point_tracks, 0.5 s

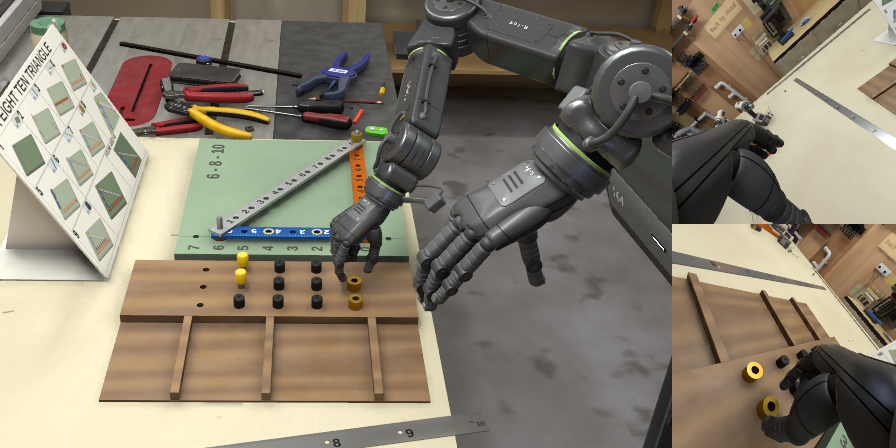R 30 72 1324, -3 84 54, -85 26 -46, 20, tips 13 17 104, 13 62 105, 6 36 62, -8 34 55, -18 33 50. L 123 48 737, -3 84 54, 98 -7 16, 81, tips 13 10 103, 18 -89 104, 3 -90 105, -11 -90 102, -24 -88 86. Base. Camera 829, 3 -84 -54
0: (358.0, 202.9, 1.260)
1: (365.3, 266.5, 1.333)
2: (343.5, 273.9, 1.315)
3: (0.013, 0.017, 0.104)
4: (0.013, 0.062, 0.105)
5: (0.006, 0.036, 0.062)
6: (-0.008, 0.034, 0.055)
7: (-0.018, 0.033, 0.050)
10: (498.8, 154.9, 0.671)
11: (536.1, 274.8, 0.745)
12: (422.6, 284.4, 0.728)
13: (0.013, 0.010, 0.103)
14: (0.018, -0.089, 0.104)
15: (0.003, -0.090, 0.105)
16: (-0.011, -0.090, 0.102)
17: (-0.024, -0.088, 0.086)
base: (0.000, 0.000, 0.000)

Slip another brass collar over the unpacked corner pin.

0: (356.8, 213.4, 1.270)
1: (362.5, 276.1, 1.343)
2: (344.5, 282.5, 1.328)
3: (0.013, 0.021, 0.104)
4: (0.013, 0.058, 0.105)
6: (-0.008, 0.034, 0.056)
10: (499.0, 154.9, 0.671)
11: (536.1, 274.9, 0.745)
12: (422.6, 284.3, 0.728)
